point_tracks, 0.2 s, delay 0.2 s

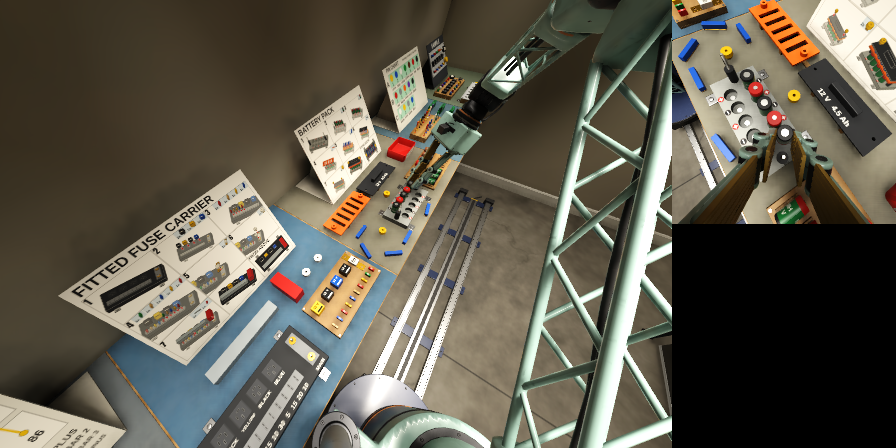R 308 -170 869, -42 64 64, -28 -76 59, 24. Base. Camera 1513, 0 -60 -80
0: (436.5, 153.2, 0.792)
1: (417.3, 183.0, 0.856)
2: (411.8, 175.6, 0.882)
base: (0.000, 0.000, 0.000)

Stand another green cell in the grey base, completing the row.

0: (436.2, 154.4, 0.796)
1: (416.6, 183.2, 0.863)
2: (412.2, 177.4, 0.883)
